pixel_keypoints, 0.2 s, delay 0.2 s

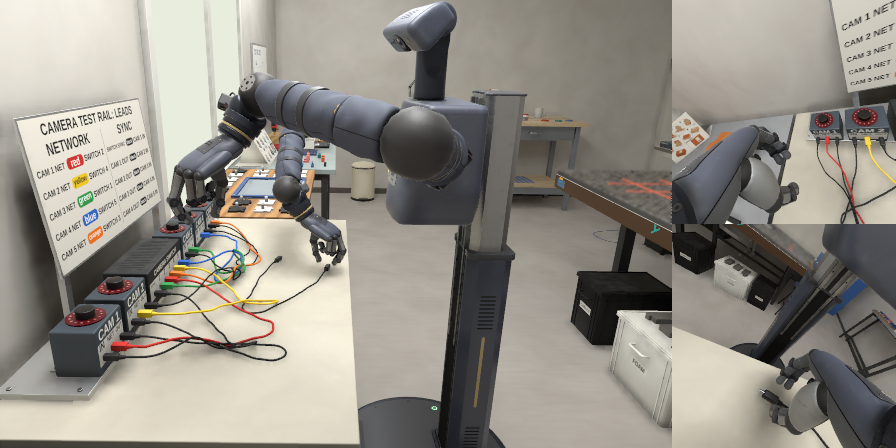R -25 95 1349, 0 93 37, 97 8 -21, 29, tips 15 24 125, 23 69 126, 6 69 125, -10 40 66, -21 39 60. L -229 -19 832, -6 93 36, 81 -17 56, 33, tips 15 -22 124, 23 -71 125, 6 -71 125, -10 -40 66, -22 -39 59. Base. Camera 544, 1 -95 -31

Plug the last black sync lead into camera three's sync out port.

R490500507484559505495561508t501509498i500493498m500495499r500500499l500500500 L362378500t500500501i500501500m500500500r500500500l500500499 B500500500
